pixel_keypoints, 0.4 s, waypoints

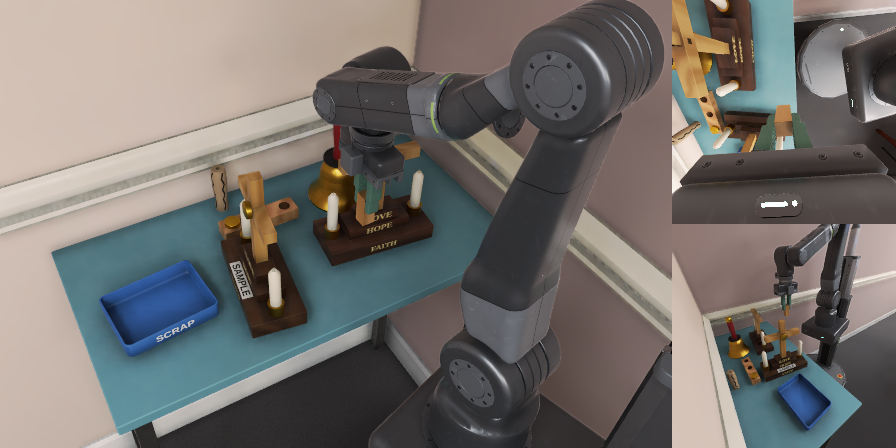R 49 -38 1077, -4 72 70, 50 61 -61, 21. Camera 971, 3 -72 -70

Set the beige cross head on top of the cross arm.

R549272558539356551547372556
